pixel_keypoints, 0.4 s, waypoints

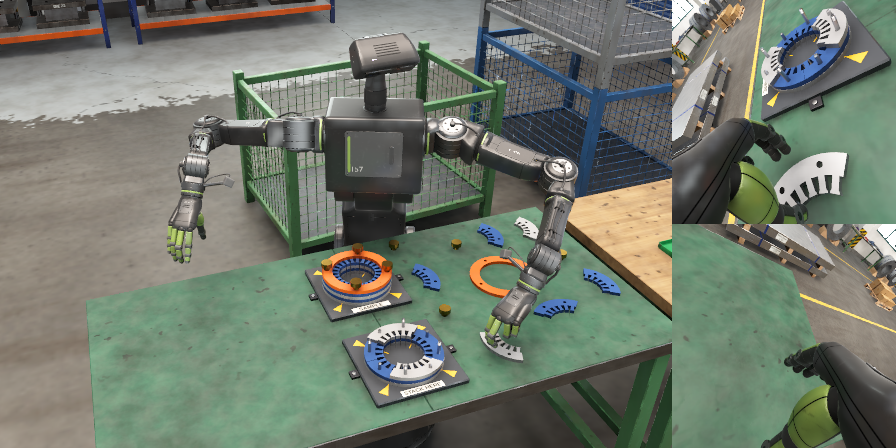R -391 64 1886, 2 85 53, -25 52 -82, 96, tips 15 -12 123, 21 106 124, 4 106 125, -13 107 122, -28 104 102. L 424 284 1745, 2 86 51, 79 -33 52, 58, tips 15 -10 124, 24 -84 126, 7 -83 126, -10 -40 66, -21 -39 59. Base. Camera 1217, -1 -85 -53

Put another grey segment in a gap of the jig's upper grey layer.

R353477500 L667625511670671511652689512t500500500i500499500m500499500r500500500l500500500 B500500500
